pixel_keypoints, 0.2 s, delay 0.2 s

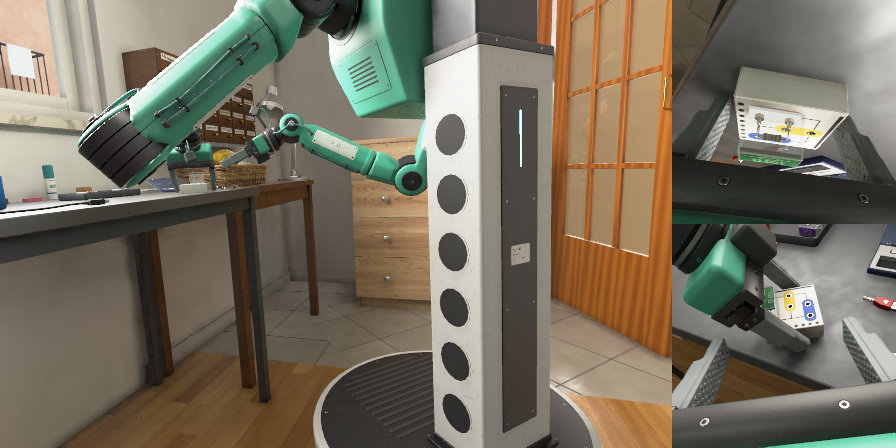R -306 -169 1053, -86 50 -13, -23 -14 96, 94. L -392 -105 1051, -8 76 65, -97 8 -21, 86. Camera 806, -5 -99 -15

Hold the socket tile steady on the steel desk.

R428378500390408500392409500 L351365480343426483374424479
